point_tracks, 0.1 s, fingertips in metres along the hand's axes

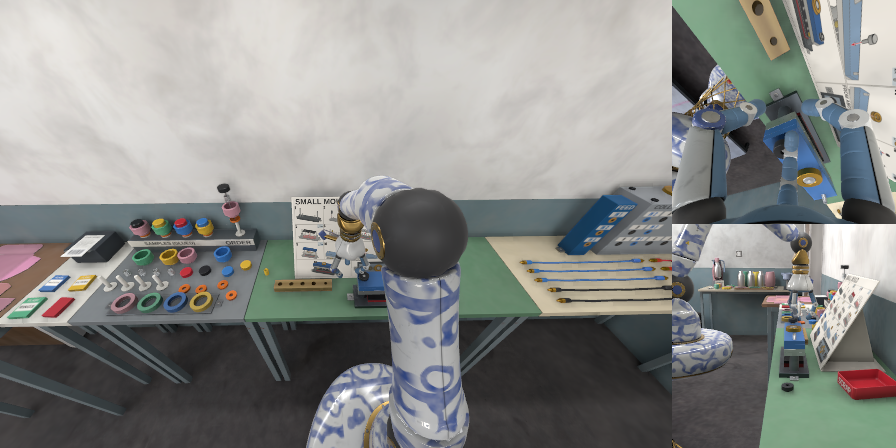R 41 147 721, 0 77 64, 83 -36 43, 45, tips 0 -32 146, 27 16 146, -17 22 144. Base. Camera 703, 0 -76 -65
0: (349.1, 242.0, 0.644)
1: (339.4, 273.1, 0.707)
2: (355.7, 264.1, 0.735)
3 thumb: (0.000, -0.032, 0.146)
4 index: (0.027, 0.016, 0.146)
5 middle: (-0.017, 0.022, 0.144)
base: (0.000, 0.000, 0.000)

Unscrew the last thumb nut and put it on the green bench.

0: (352.4, 247.2, 0.630)
1: (341.8, 278.7, 0.693)
2: (358.9, 269.2, 0.721)
5 middle: (-0.028, 0.013, 0.146)
